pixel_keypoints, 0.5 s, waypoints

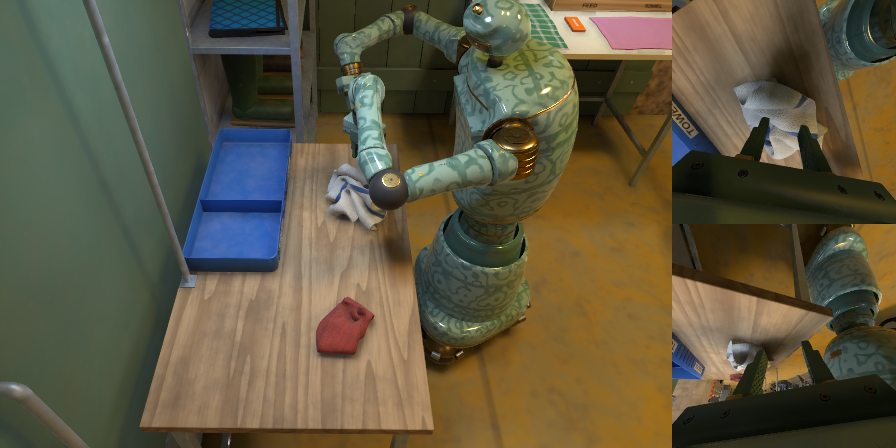R 81 -358 1566, 21 96 16, 86 -26 44, 48. L 76 -191 1370, 0 68 73, 79 45 -42, 40. Base. Camera 1796, 1 -69 -72

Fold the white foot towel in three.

R504310499507365480526357476 L530380470529445466528419482 B500500500
